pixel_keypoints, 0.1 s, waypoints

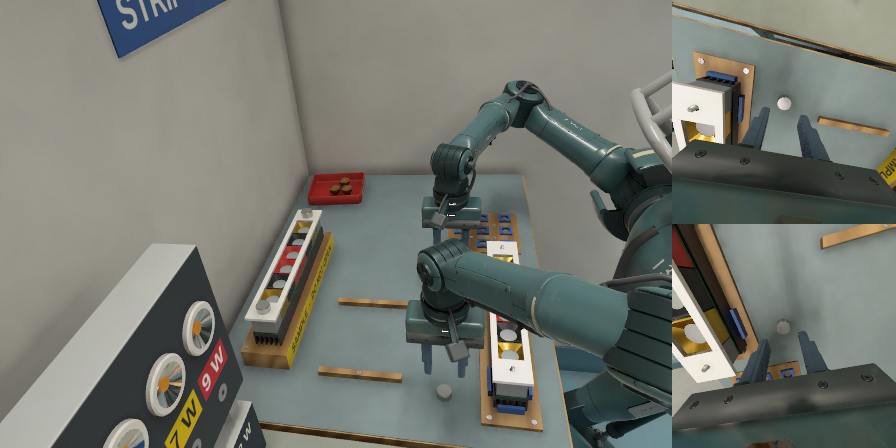R 238 56 1023, 12 82 56, -97 -3 25, 40. L 172 226 782, 12 82 56, -97 -3 25, 40. Base. Camera 715, -12 -82 -56

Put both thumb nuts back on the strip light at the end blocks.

R613479512626551511600549510 L607651524590726520624731522 B500501500
